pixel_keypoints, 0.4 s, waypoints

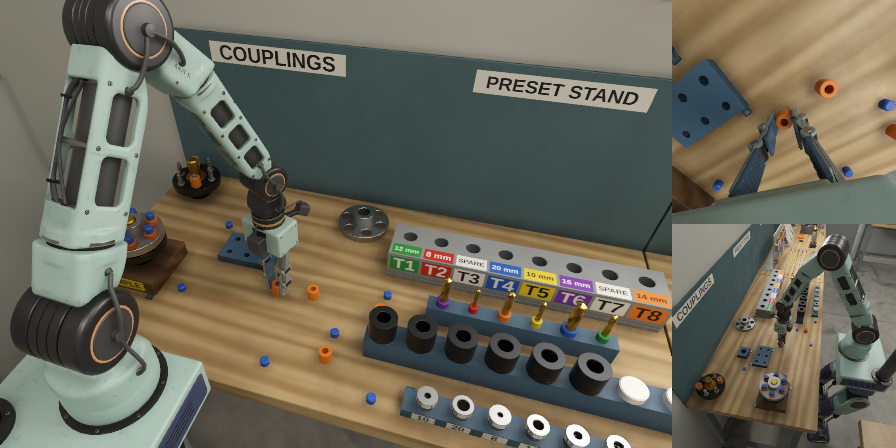R -129 128 1021, 1 76 65, 82 37 -44, 25. Base. Camera 797, -1 -75 -66

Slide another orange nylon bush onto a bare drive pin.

R433518498433573496446584500 B500500500
